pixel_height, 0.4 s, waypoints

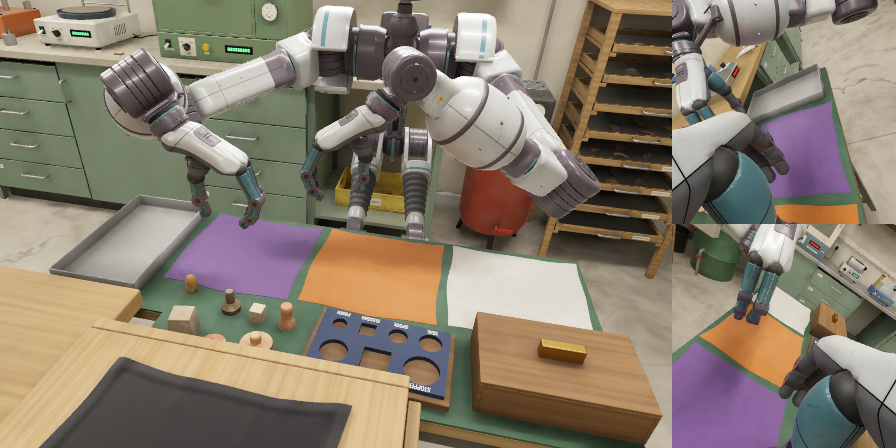R -184 435 736, 0 100 1, 97 1 -24, 60, tips 21 18 153, 30 98 155, 6 99 154. L 17 433 840, 1 100 -1, 99 -1 17, 60, tips 21 -18 153, 30 -98 155, 6 -99 154. Camera 576, 1 53 85, 100 -3 0

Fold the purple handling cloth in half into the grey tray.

R228239079499500500500t500500500i500501500m500500500 L269199083500542500499t500500500i500499500m500500500
